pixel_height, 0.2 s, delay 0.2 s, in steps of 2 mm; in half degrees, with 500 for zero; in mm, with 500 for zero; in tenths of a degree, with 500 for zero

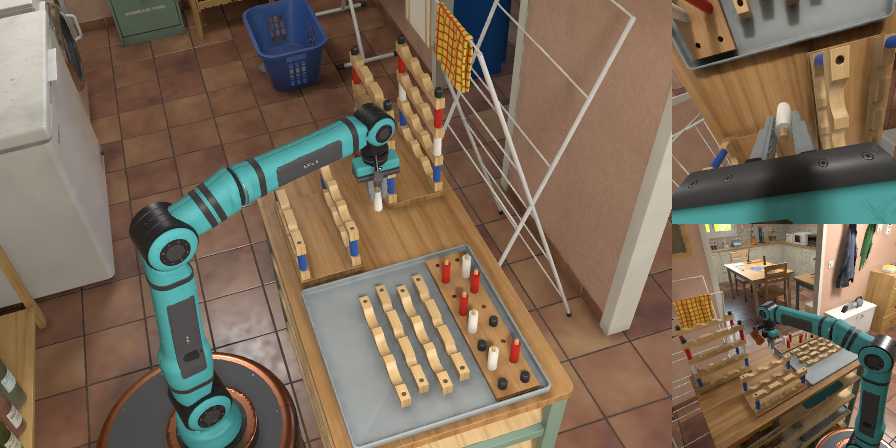R 1 1269 1346, 0 100 -1, -96 0 -28, 21. Base. Camera 2300, -6 71 70, 100 8 0

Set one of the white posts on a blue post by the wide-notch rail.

R347166532501500500479 B500500500
